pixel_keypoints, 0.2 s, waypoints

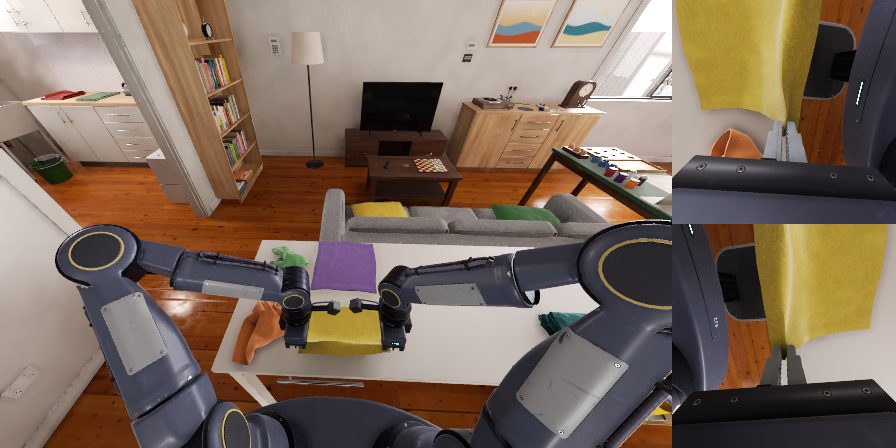R 130 313 588, 0 82 57, 5 -57 82, 7. L -91 317 606, 0 82 57, -4 57 -82, 5. Base. Camera 1596, 0 -75 -66

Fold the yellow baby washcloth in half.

R554626531548674527547659526 L462626525465674516467656526 B500500500
